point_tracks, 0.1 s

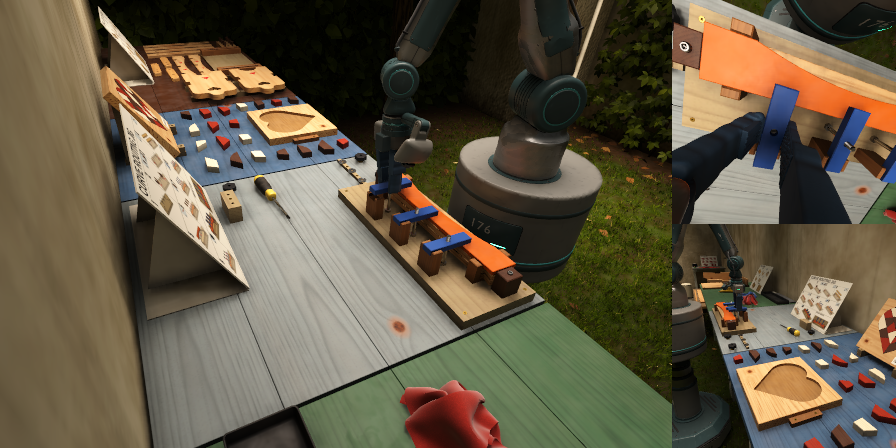R 136 -88 994, 2 86 51, 45 45 -78, 25. Base. Camera 597, 3 -82 -58
0: (395.0, 137.1, 0.933)
1: (387.3, 182.5, 1.011)
2: (397.7, 189.6, 0.976)
base: (0.000, 0.000, 0.000)

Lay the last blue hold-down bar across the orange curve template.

0: (394.6, 139.7, 0.936)
1: (389.7, 186.7, 1.005)
2: (394.4, 189.9, 0.989)
